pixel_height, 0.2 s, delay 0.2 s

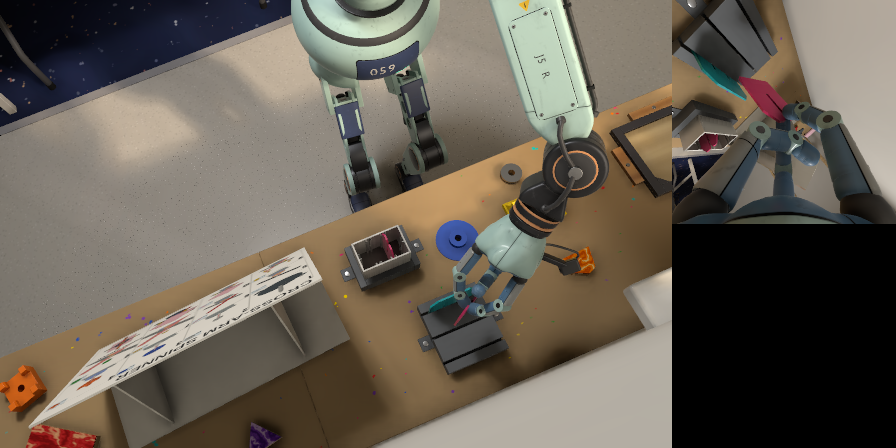R 122 789 180, -44 73 -52, -47 -68 -56, 12, tips 0 28 101, 8 2 145, -6 2 145. Base. Camera 955, -9 93 37, 100 10 0

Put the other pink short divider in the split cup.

R449284181502466503499t500500500i487499494m513498493 B500500500
